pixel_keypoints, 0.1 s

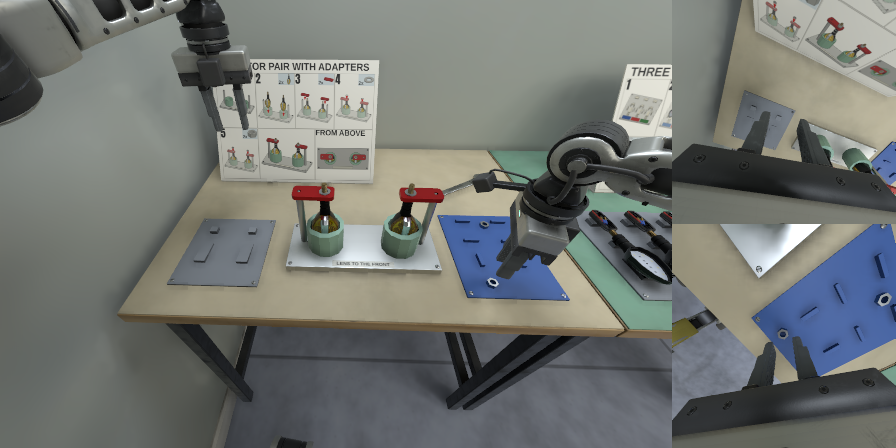R 289 68 446, 0 72 69, 41 -63 65, 25. L -202 -195 506, 0 72 69, 99 -10 10, 39. Base. Head 8 44. Camera 423, 0 -72 -70

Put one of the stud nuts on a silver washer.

R696500548660587541661558538 L375239500 B500500500 E499500
